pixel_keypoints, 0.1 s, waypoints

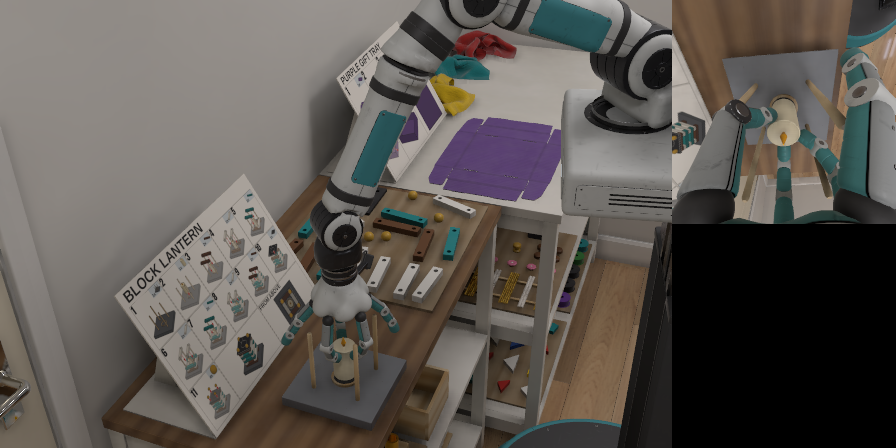R 14 211 1488, 5 84 54, 13 53 -84, 36, tips 0 -27 146, 94 -30 142, 15 21 146, -15 21 146, -97 -31 142. Base. Camera 1074, -5 -84 -54

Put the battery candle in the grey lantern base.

R503603503506674499509697507t500504499i500500500m497497498r503496498l500500500 B500500500
